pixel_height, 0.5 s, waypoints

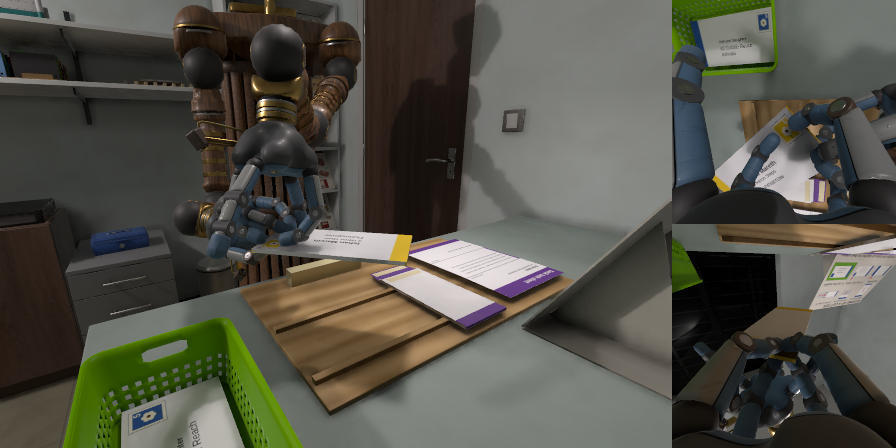R -92 161 537, 82 -3 -57, 38 -72 58, 6, tips 0 -13 176, 11 -3 176, -1 12 176, -12 1 176. L -101 157 466, -6 97 -23, -96 1 29, 23, tips 0 21 163, 130 0 169, 1 -21 163, -130 0 169. Base. Camera 330, -1 26 96, 100 2 0

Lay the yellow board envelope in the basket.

R284231170499500500494t494530476i465522470m516461465r537479467 L271244173500500500505t500503500i500500500m500497500r500500500 B500500500
